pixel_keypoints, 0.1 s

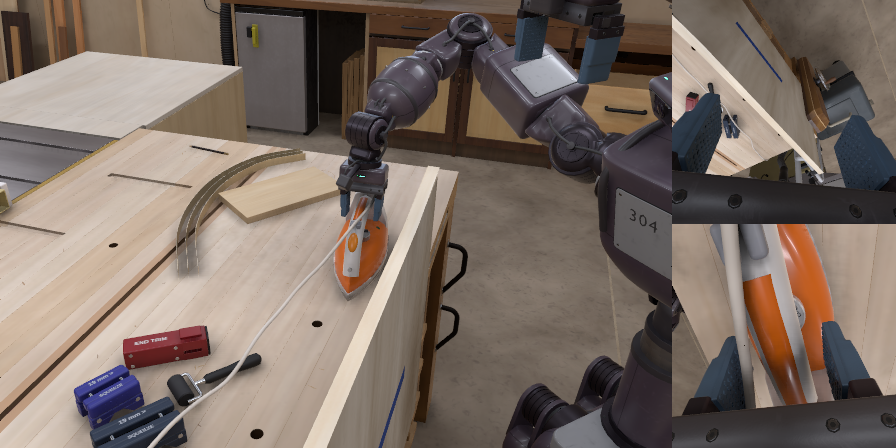R 54 -28 1314, -5 92 39, -97 -14 21, 59. L 265 -194 729, -1 87 50, 46 45 -77, 94. Camera 754, 1 -87 -50

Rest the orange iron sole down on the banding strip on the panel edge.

R526404508533487508513483502 L739114502757272501686238501
